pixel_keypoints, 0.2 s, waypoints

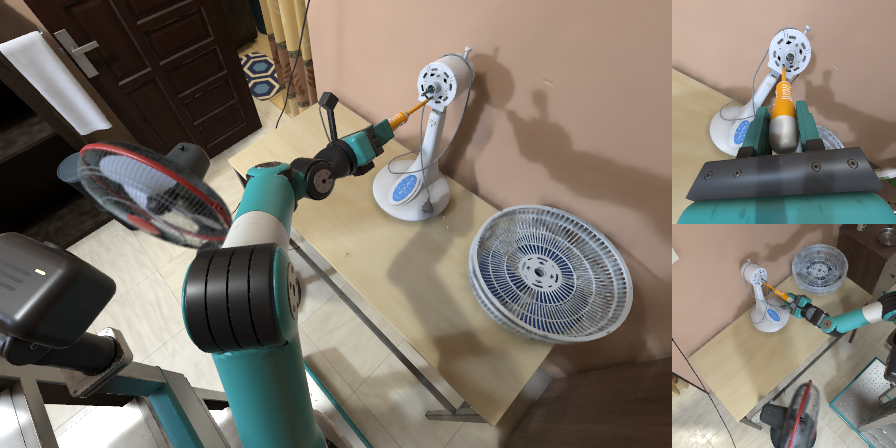R 86 -182 643, 69 -55 47, 56 0 -83, 31. Camera 1589, -6 -51 -86

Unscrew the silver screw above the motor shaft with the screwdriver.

R504399499537361491551354503
